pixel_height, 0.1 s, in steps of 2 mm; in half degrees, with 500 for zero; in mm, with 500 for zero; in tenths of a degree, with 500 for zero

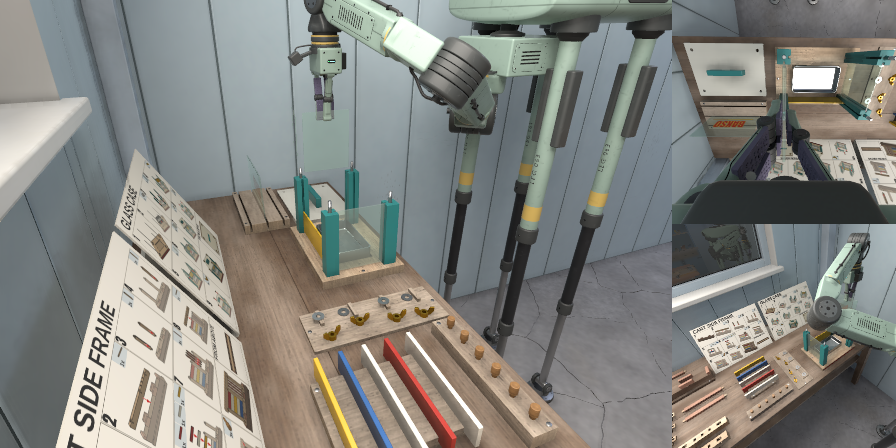R -26 204 996, -1 100 0, 35 0 -94, 3. Base. Camera 1252, 0 45 89, 100 1 0

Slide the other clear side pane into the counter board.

R325117519500500500497
